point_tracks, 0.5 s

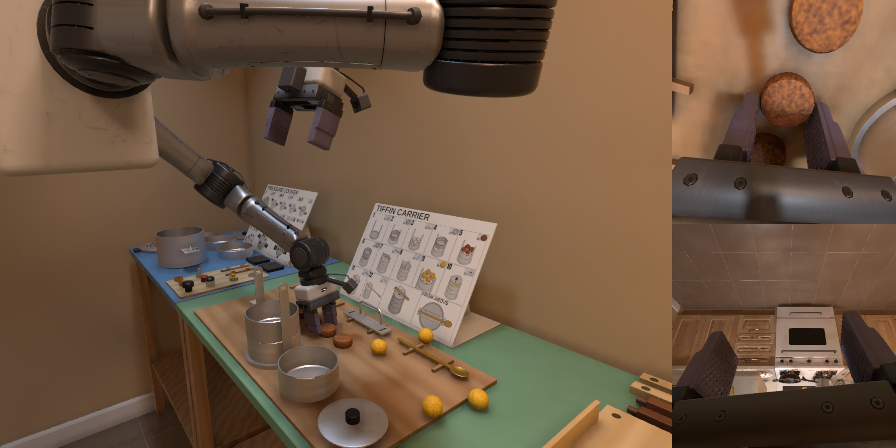R -59 -133 609, -27 96 0, 71 20 -67, 94. L -33 240 963, 17 98 8, -70 18 -69, 43. Base. Camera 1331, -3 -98 -21
0: (317.0, 60.0, 0.609)
1: (273.2, 134.1, 0.648)
2: (321.8, 137.9, 0.571)
10: (312.8, 274.3, 0.953)
11: (311.9, 327.5, 0.941)
12: (330.7, 318.3, 0.985)
base: (0.000, 0.000, 0.000)

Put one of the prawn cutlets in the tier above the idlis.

0: (317.1, 59.9, 0.609)
1: (273.4, 134.0, 0.648)
2: (321.9, 137.8, 0.571)
10: (312.3, 261.9, 0.947)
11: (312.0, 314.9, 0.936)
12: (329.7, 306.8, 0.977)
